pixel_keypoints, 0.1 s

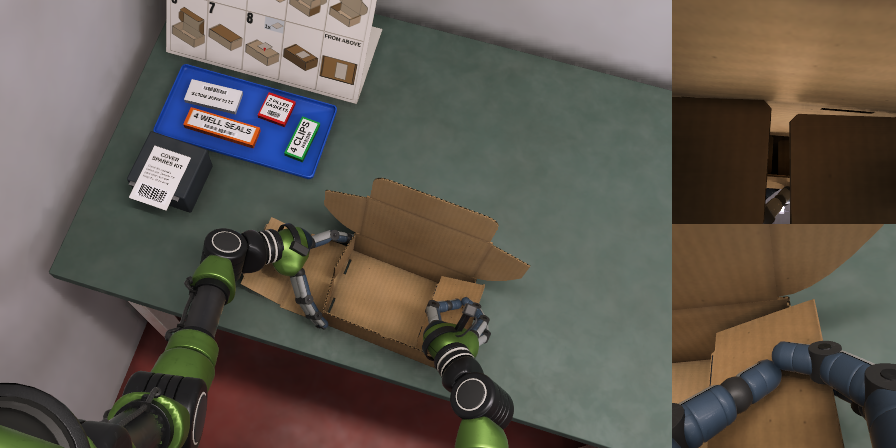R 220 144 1313, 31 -42 85, 92 37 -15, 9, tips 0 -10 140, 12 2 140, -12 29 147. L 9 103 1388, 77 49 41, 37 -87 32, 126, tips 0 85 139, 12 -88 139, -12 -90 136. Base. Camera 2218, 0 -35 -94

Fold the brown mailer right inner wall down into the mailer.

R627685494623625498641635499t500492504i500516505m500489498 L454537501520532500491636501t500494502i500501500m500505503 B500500500
